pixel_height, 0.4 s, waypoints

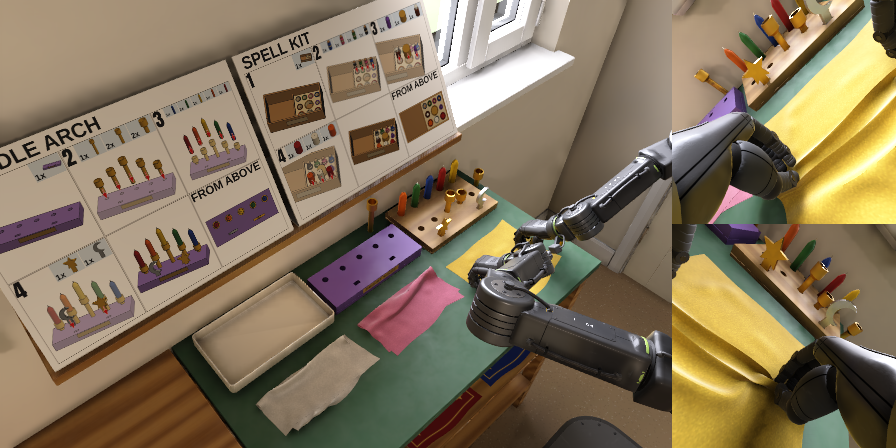R 494 1081 950, 0 100 0, -65 0 76, 0, tips 14 42 97, 18 52 103, 3 55 103, -11 58 102, -23 60 92. L 368 1079 842, 0 100 0, 65 0 -76, 4, tips 12 -31 104, 17 -47 105, 4 -48 105, -11 -49 103, -23 -50 92. Base. Camera 1091, 0 72 70, 100 0 0

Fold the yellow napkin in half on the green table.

R524250009499500500500t499496504i499495501m500498502r500493500l500493500 L484282010499499500496t504469484i499516493m500508496r500506500l500504500 B500501500
